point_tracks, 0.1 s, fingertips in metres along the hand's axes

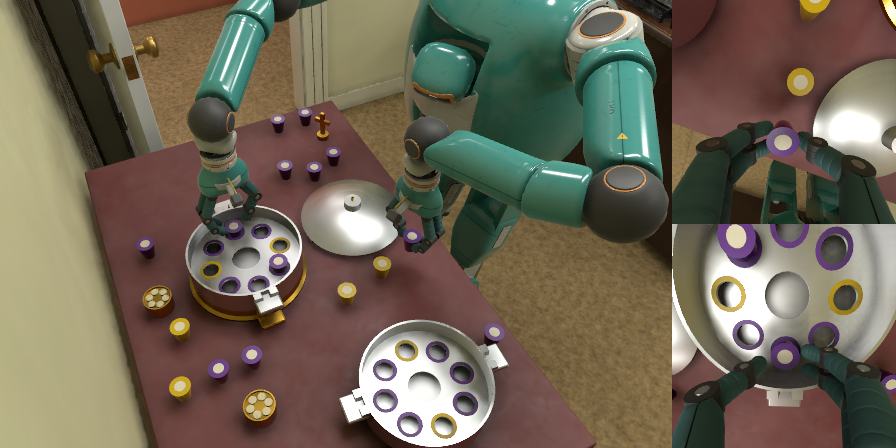R -197 -8 1070, 1 67 74, -87 37 -33, 37, tips 0 -28 145, 12 26 147, -12 27 147. L 141 23 1043, 0 65 76, -73 -52 45, 23, tips 0 21 146, 12 -20 147, -12 -19 147. Base. Camera 1680, 0 -66 -75
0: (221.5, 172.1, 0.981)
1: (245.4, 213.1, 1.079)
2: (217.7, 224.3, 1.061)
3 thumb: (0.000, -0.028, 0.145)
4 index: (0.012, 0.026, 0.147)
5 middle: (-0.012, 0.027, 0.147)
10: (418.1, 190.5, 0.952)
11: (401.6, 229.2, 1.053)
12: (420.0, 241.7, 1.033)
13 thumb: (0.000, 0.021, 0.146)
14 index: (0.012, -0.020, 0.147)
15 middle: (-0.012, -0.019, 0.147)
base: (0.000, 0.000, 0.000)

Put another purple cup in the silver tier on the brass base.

0: (211.1, 152.1, 0.972)
1: (237.6, 194.8, 1.071)
2: (206.7, 206.8, 1.051)
3 thumb: (0.000, -0.030, 0.145)
4 index: (0.012, 0.029, 0.147)
5 middle: (-0.012, 0.029, 0.147)
10: (411.0, 187.8, 0.941)
11: (398.2, 229.5, 1.038)
12: (410.9, 237.2, 1.026)
13 thumb: (0.000, 0.017, 0.145)
14 index: (0.012, -0.017, 0.146)
15 middle: (-0.012, -0.016, 0.146)
